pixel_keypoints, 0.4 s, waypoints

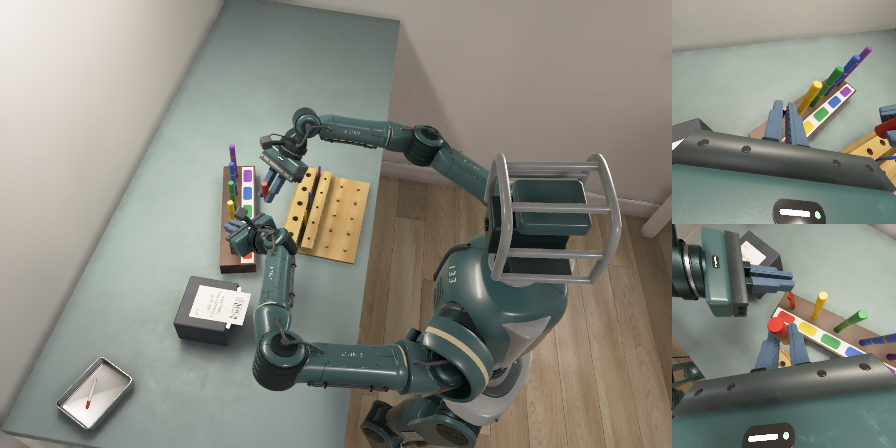R -174 -72 1310, -50 81 30, -72 -58 37, 14. L -261 6 1303, -67 -20 72, 68 -55 48, 6. Base. Camera 1219, 7 -60 -80

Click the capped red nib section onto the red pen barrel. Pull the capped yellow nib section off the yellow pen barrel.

R452395500432459502427452498 L423531522400510521392518521 B500500500
